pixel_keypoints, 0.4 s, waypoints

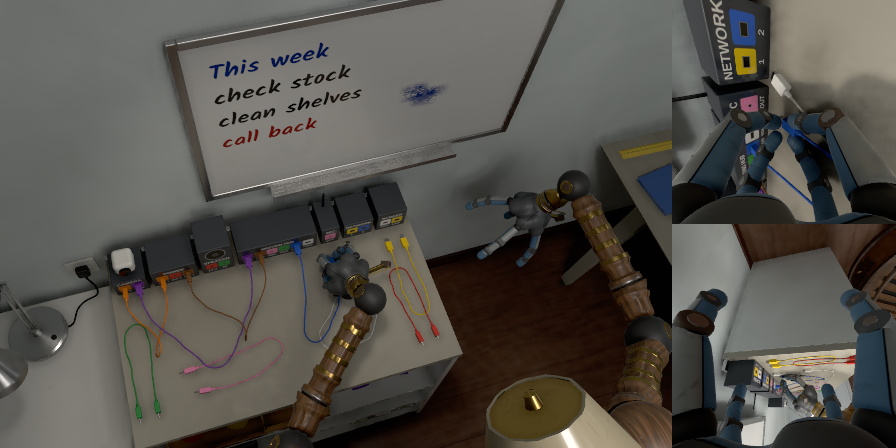R 462 28 1893, -53 45 71, -51 50 -70, 195, tips 0 -110 179, 109 0 179, 0 109 179, -109 0 179. L -9 108 1905, -34 -29 90, 82 38 43, 18, tips 0 21 178, 19 0 176, 0 -17 176, -23 -3 178. Base. Camera 1755, 4 -47 -88

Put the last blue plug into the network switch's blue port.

R689485500t500500500m500500500r500500500 L510573493500553493491548495t500498499i500500500m500500500r504505498
